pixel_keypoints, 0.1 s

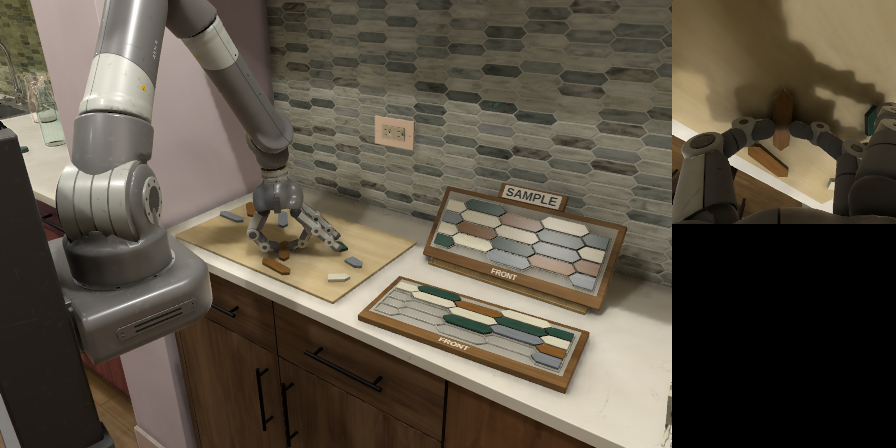R -118 58 1294, 8 90 43, 99 -10 2, 16, tips 0 -23 158, 30 120 161, 0 17 160, -30 120 161. Base. Camera 620, -3 -90 -43

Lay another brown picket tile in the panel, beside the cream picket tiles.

R443462497445533497453531497t500501499i500494505m500496498r500497503 B500500500
